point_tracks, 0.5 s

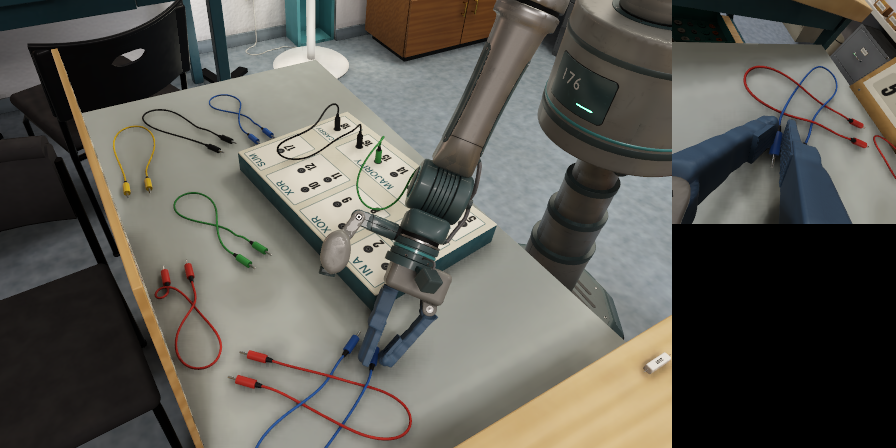R 49 185 706, -38 92 -1, -92 -38 1, 9. Base. Camera 1402, 3 -72 -70
0: (402.9, 276.0, 0.707)
1: (379.9, 359.9, 0.706)
2: (360.5, 351.9, 0.706)
base: (0.000, 0.000, 0.000)

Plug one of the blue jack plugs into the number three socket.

0: (417.7, 273.6, 0.711)
1: (389.9, 354.9, 0.713)
2: (373.0, 346.8, 0.714)
